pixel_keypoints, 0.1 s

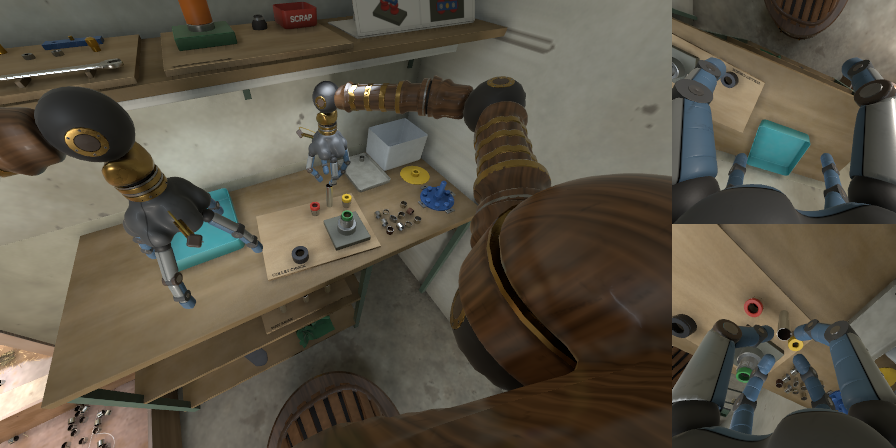R -27 -181 904, 0 64 77, 95 -24 20, 47, tips 0 -33 179, 33 0 179, 0 34 179, -34 0 179. L -277 54 509, 4 60 80, 4 80 -60, 195, tips 0 110 179, 110 0 179, 0 -110 179, -110 0 179. Camera 755, 0 -63 -77

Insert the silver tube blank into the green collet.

R491387504483430504500425504t500500500i500500500m500499500r500500500 L336483500352612501381478500
